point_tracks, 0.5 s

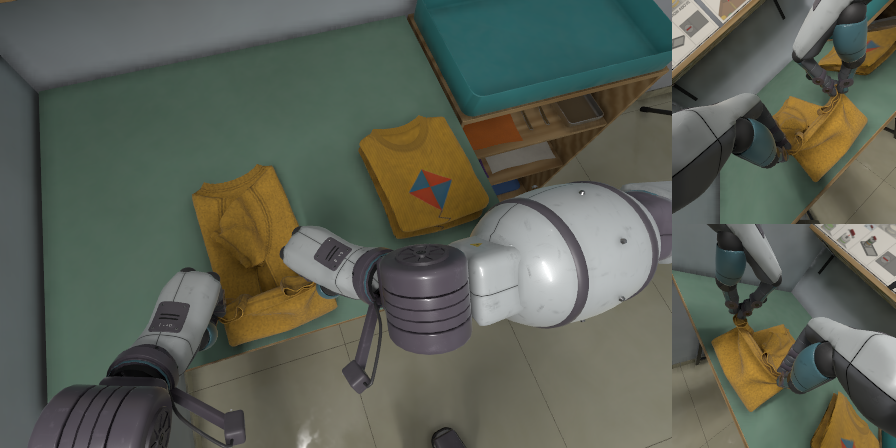R -30 78 597, -6 30 95, -77 -62 15, 0, tips 19 48 154, 25 65 155, 6 62 154. L -177 133 572, -5 30 95, -2 95 -30, 0, tips 15 -51 153, 27 -65 155, 6 -63 155. Base. Camera 721, 2 -38 -93
0: (316.2, 257.4, 0.483)
1: (320.3, 278.4, 0.596)
2: (310.2, 270.0, 0.599)
3: (0.019, 0.048, 0.154)
4: (0.025, 0.065, 0.155)
5: (0.006, 0.062, 0.154)
10: (187.8, 306.4, 0.458)
11: (212.4, 321.3, 0.569)
12: (213.9, 307.2, 0.575)
13: (0.015, -0.051, 0.153)
14: (0.027, -0.065, 0.155)
15: (0.006, -0.063, 0.155)
base: (0.000, 0.000, 0.000)

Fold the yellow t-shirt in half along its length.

0: (297.1, 213.0, 0.528)
1: (304.2, 241.0, 0.641)
2: (294.9, 233.4, 0.644)
3: (0.024, 0.077, 0.142)
4: (0.029, 0.043, 0.147)
5: (0.006, 0.055, 0.150)
10: (178.1, 253.6, 0.503)
11: (202.7, 277.1, 0.615)
12: (204.2, 264.5, 0.621)
13: (0.024, -0.079, 0.143)
14: (0.029, -0.043, 0.146)
15: (0.007, -0.054, 0.150)
